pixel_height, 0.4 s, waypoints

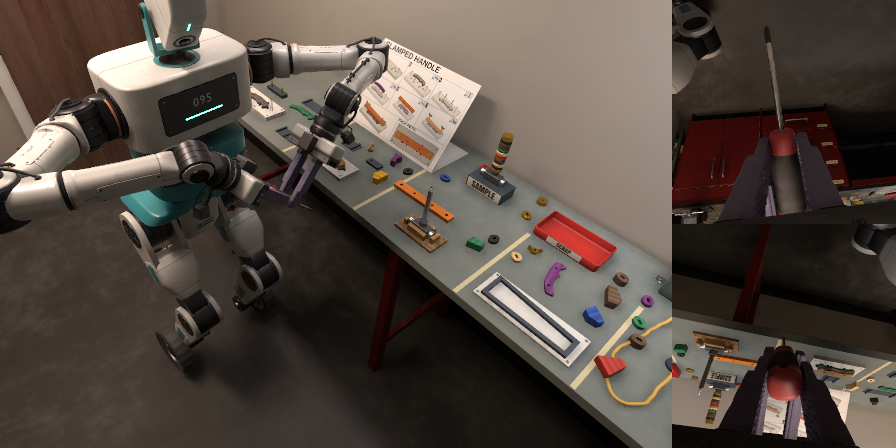R -103 671 781, 49 71 51, -72 0 69, 33. L -82 701 802, -45 75 -48, 72 0 -69, 28. Base. Camera 889, 3 70 72, 100 -5 0

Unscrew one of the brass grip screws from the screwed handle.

R276194218500500500467 L286197188500501500472 B500500614
